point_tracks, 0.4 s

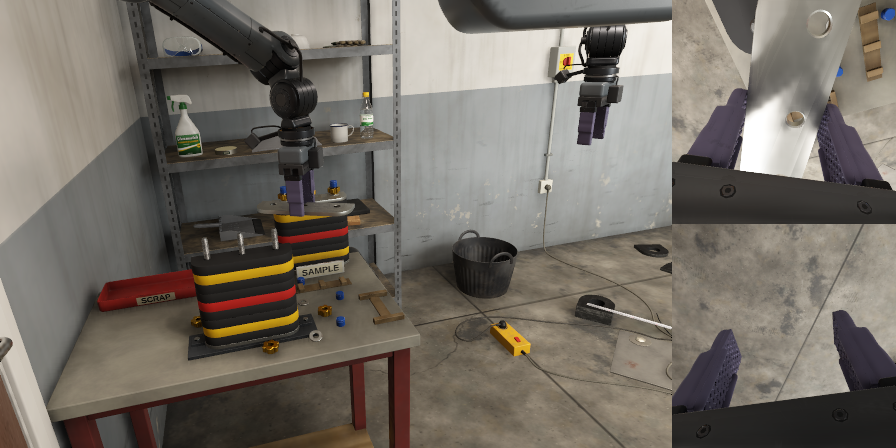R 591 -203 1072, 5 93 36, 70 -29 65, 76. L -67 -39 929, 5 93 36, 26 -36 90, 58. Base. Camera 573, -5 -93 -36
0: (598.2, 81.4, 1.029)
1: (582.9, 138.9, 1.041)
2: (597.2, 132.1, 1.103)
10: (296.6, 144.1, 0.886)
11: (307.5, 197.5, 0.964)
12: (294.9, 209.9, 0.894)
base: (0.000, 0.000, 0.000)

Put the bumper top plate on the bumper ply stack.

0: (598.1, 81.4, 1.029)
1: (582.8, 138.9, 1.041)
2: (597.1, 132.0, 1.103)
10: (244.0, 153.7, 0.859)
11: (252.0, 208.9, 0.933)
12: (251.2, 220.4, 0.871)
